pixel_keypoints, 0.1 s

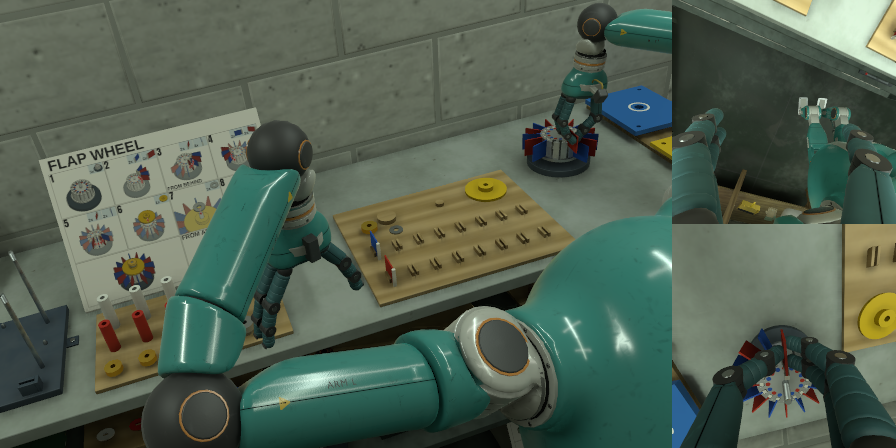R 502 -188 1342, 2 83 56, -99 10 -11, 0, tips 0 -7 145, 12 8 146, -12 8 146. L -34 110 851, 13 81 57, 81 -42 41, 126, tips 0 75 145, 12 -74 147, -12 -74 147. Base. Camera 777, -13 -81 -57

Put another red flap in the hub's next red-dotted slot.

R747290503t500511495i500491496m500492497 L459513500 B500500500
